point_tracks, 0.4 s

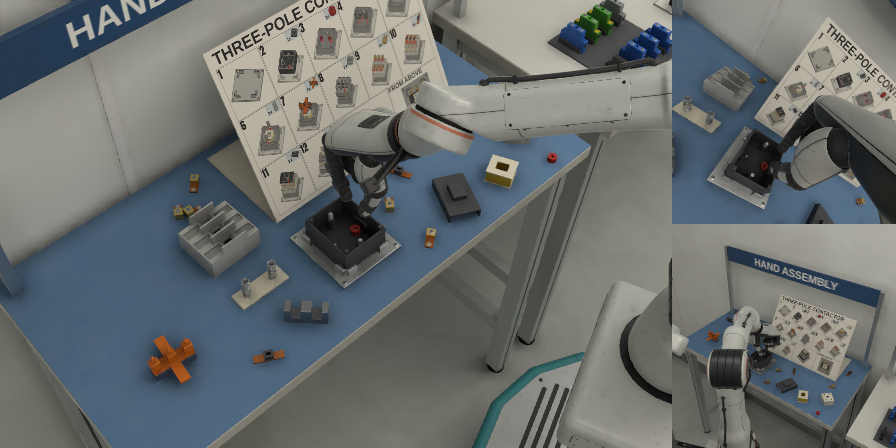R 30 -39 1326, 0 62 79, -67 -58 46, 7, tips 21 46 177, 22 87 179, 9 62 105, -14 57 94, -31 56 85. Base. Camera 1115, 0 -62 -79
0: (355.7, 143.5, 1.231)
1: (360.5, 202.4, 1.319)
2: (348.4, 192.3, 1.332)
3: (0.021, 0.046, 0.177)
4: (0.022, 0.087, 0.179)
5: (0.009, 0.062, 0.105)
6: (-0.014, 0.057, 0.094)
7: (-0.031, 0.056, 0.085)
base: (0.000, 0.000, 0.000)

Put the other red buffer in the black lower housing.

0: (362.0, 137.9, 1.232)
1: (367.1, 197.4, 1.320)
2: (353.8, 187.0, 1.333)
3: (0.021, 0.045, 0.177)
4: (0.022, 0.089, 0.179)
7: (-0.030, 0.056, 0.085)
